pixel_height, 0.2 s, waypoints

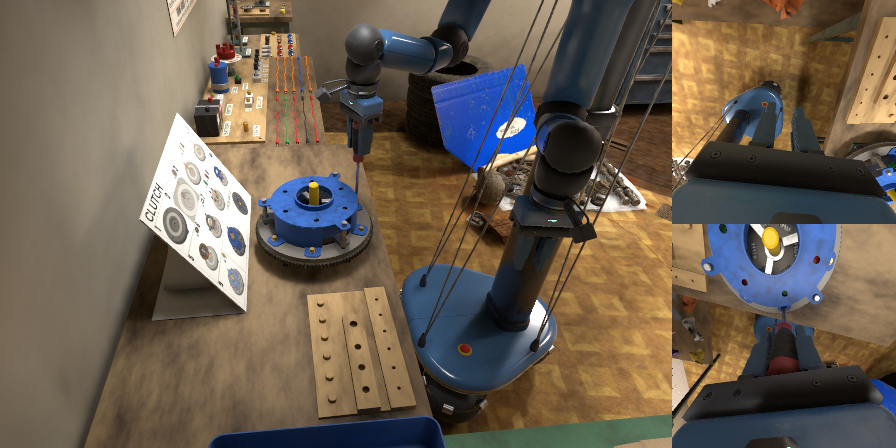R 59 498 908, 0 100 0, -52 0 85, 33. L 347 540 577, -1 100 -2, -100 -1 4, 24. Base. Camera 742, 1 63 78, 100 -1 0

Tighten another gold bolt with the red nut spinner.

R358144244499536500467 L527260202 B500500500
